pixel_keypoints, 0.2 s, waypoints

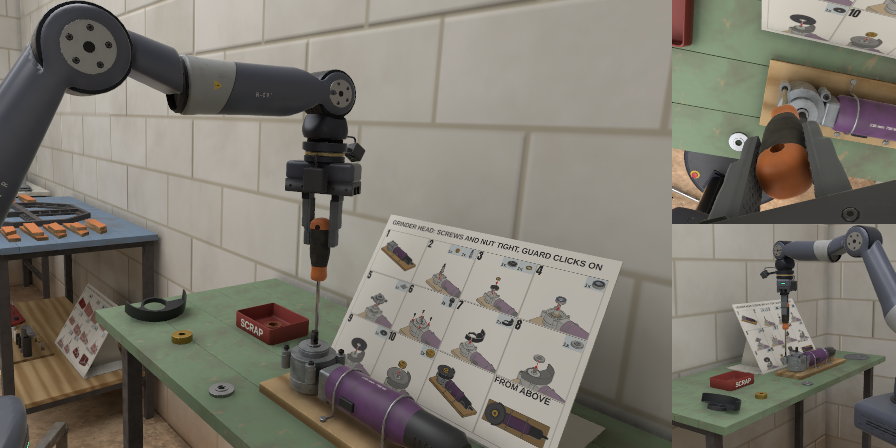R -24 22 813, -5 98 17, 94 10 -32, 31. Camera 411, 6 -98 -17

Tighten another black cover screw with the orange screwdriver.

R488402499479514493491516506
